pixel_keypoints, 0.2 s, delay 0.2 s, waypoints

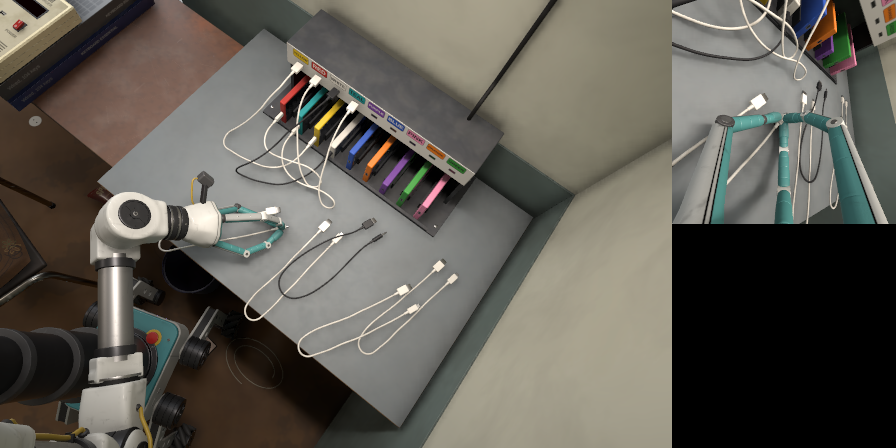R -118 8 853, 73 5 68, 50 64 -58, 4, tips 0 -11 199, 5 2 198, -7 4 199. Base. Camera 841, 8 -31 -95

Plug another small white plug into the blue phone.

R388498485440498485443506489t500504499i498499500m503494498 B500499500
